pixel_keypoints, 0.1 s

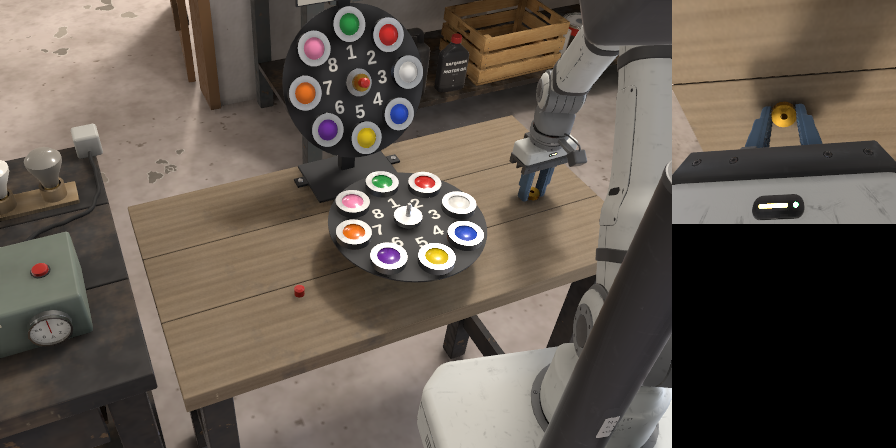R 380 -63 1302, -3 73 68, -92 26 -31, 29. Camera 847, 2 -73 -68

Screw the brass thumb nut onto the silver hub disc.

R706366487700438487682446488
